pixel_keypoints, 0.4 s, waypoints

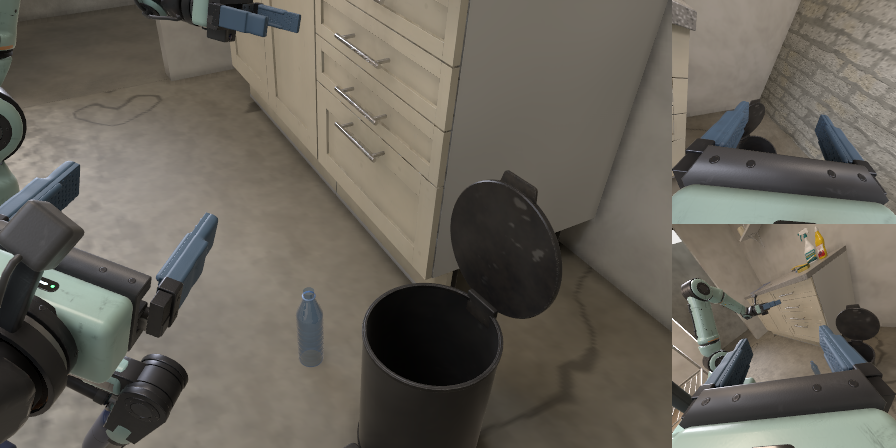R -143 -9 424, 21 -55 81, 94 35 0, 94. L -90 -305 915, 90 33 -30, -40 33 -85, 94. Camera 1155, 0 -78 -62

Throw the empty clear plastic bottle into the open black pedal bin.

R203683529 L377189510
